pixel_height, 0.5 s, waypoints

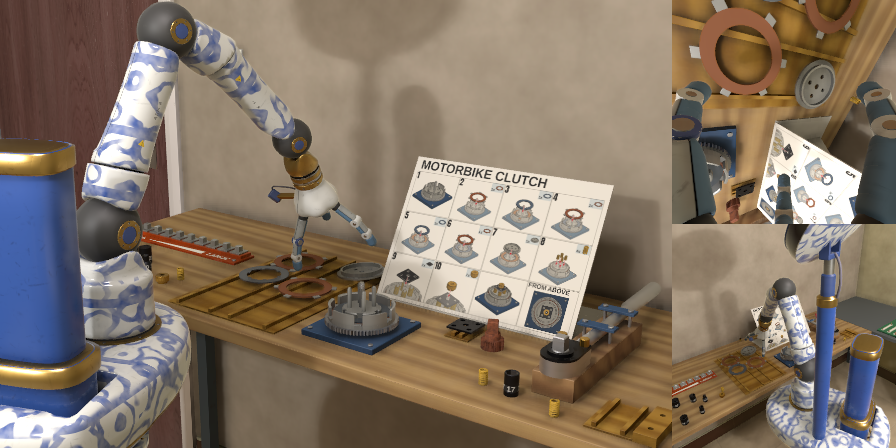R -11 578 1849, 29 90 33, 76 -43 49, 142, tips 0 -88 143, 76 44 143, -76 44 143. Base. Camera 693, 0 28 96, 100 0 0

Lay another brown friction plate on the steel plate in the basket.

R312224107547549504500t500500500i500500500m500500500
